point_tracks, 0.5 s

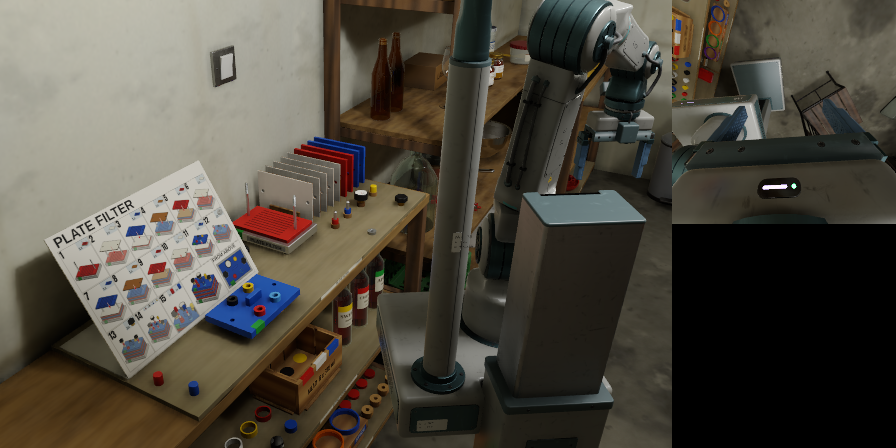R 542 -104 1234, 0 88 48, 100 -3 6, 110. Base. Camera 833, 0 -88 -48
0: (620.3, 112.9, 1.177)
1: (575.2, 171.8, 1.230)
2: (638.4, 169.9, 1.238)
base: (0.000, 0.000, 0.000)

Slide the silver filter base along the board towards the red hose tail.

0: (619.3, 112.8, 1.178)
1: (574.4, 171.7, 1.231)
2: (637.6, 169.7, 1.239)
base: (0.076, -0.005, -0.138)
